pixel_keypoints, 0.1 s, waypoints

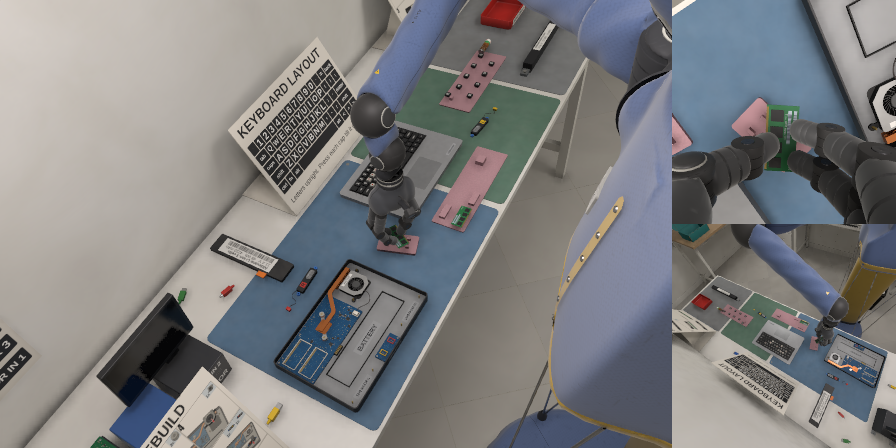R 143 18 1461, 14 63 77, -89 42 -18, 7, tips 0 -16 177, 15 14 178, -15 14 178. Base. Camera 1239, -14 -63 -77

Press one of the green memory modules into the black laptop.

R528496475535540478531548475t500507497i500494498m500493498 B500500500
